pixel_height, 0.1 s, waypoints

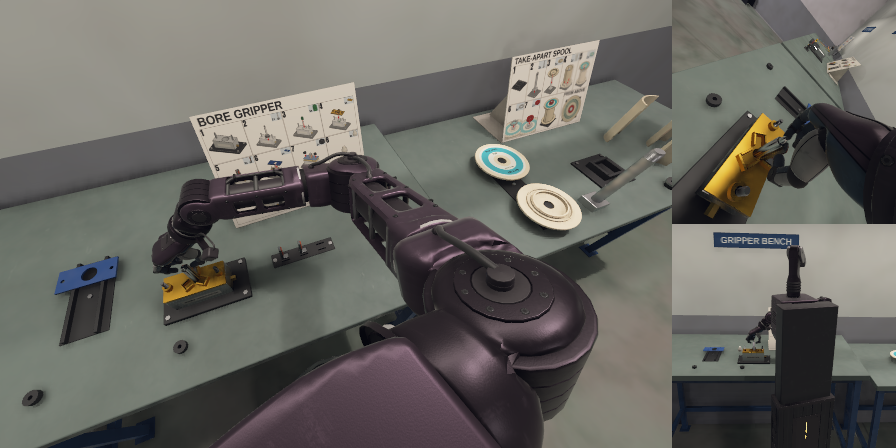R -325 511 229, -5 100 1, -94 -5 -34, 14, tips 14 21 91, 14 57 92, 5 37 60, -8 35 52, -18 34 47. Base. Camera 619, 0 83 56, 100 0 0

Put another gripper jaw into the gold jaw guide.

R185267108500500500499t500501500i500501500m500500503r500500502l500500502 B500499500
